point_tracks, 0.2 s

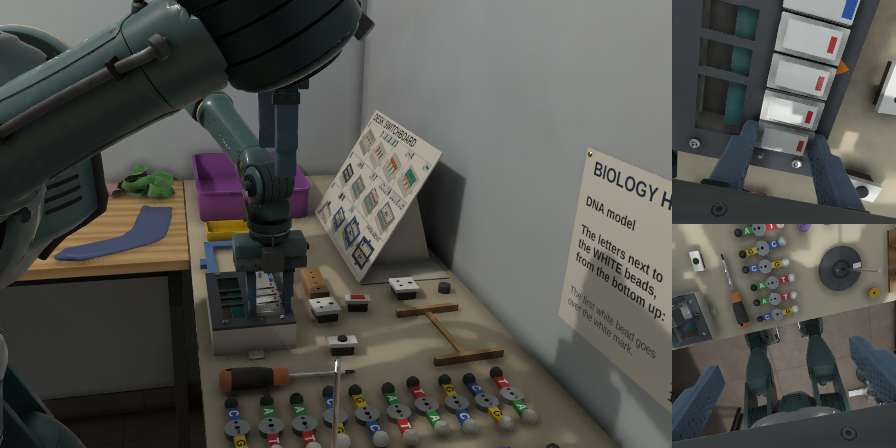R -64 -80 698, -4 94 35, 24 35 -91, 110. L -107 132 1053, -3 94 35, 97 -5 24, 45. Base. Camera 562, 4 -94 -35
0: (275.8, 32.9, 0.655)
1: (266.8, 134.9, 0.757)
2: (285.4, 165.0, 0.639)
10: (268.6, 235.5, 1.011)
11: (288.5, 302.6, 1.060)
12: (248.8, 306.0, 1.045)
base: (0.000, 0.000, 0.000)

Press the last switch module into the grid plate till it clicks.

0: (275.4, 32.9, 0.655)
1: (266.4, 135.0, 0.756)
2: (285.1, 165.1, 0.639)
10: (268.6, 233.8, 1.009)
11: (293.0, 300.6, 1.061)
12: (244.1, 304.7, 1.042)
